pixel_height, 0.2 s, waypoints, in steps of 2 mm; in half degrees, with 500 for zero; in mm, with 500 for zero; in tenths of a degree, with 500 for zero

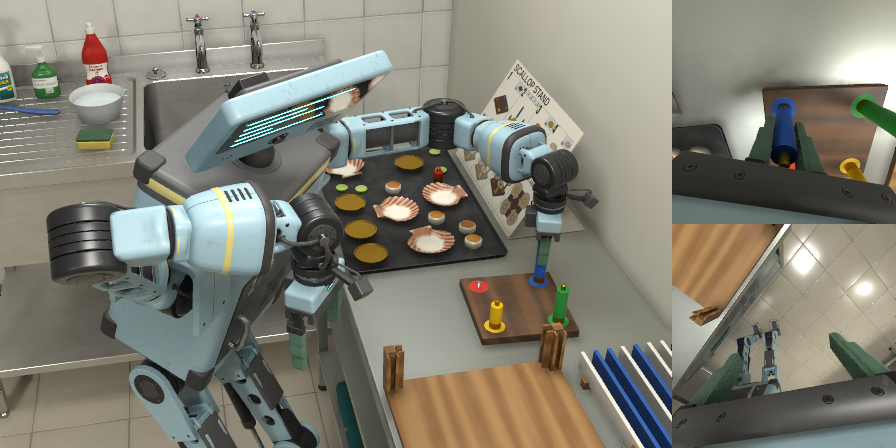R -42 902 1047, 0 100 0, -41 0 -91, 110. L 420 1100 1533, 0 100 0, -15 0 -99, 23. Base. Camera 2092, -1 55 83, 100 1 0

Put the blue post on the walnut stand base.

R316336595500500500500 L541254496499565499490 B500500500
